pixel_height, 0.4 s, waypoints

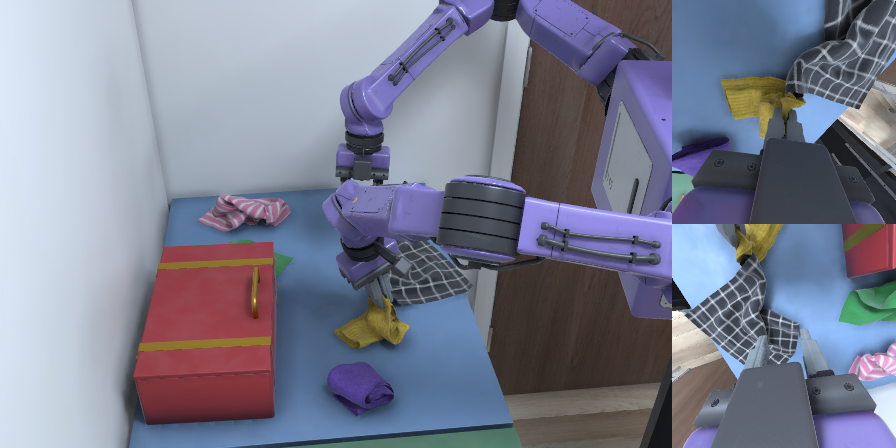R 31 753 1128, -6 98 -17, -100 -5 7, 46. L 64 822 963, 24 96 14, 84 -27 48, 7. Base. Camera 890, -1 57 82, 100 2 0

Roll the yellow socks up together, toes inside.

R359210137 L375297071504497491498 B500500500
